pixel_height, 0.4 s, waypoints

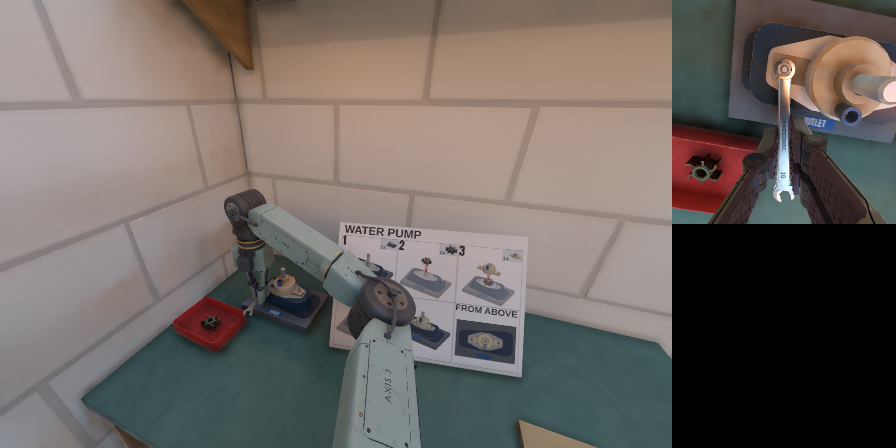R -202 466 531, 0 100 -1, 97 0 -24, 10. Base. Camera 543, 0 44 90, 100 0 0

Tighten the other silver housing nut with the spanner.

R251289077499549501491 B500500500
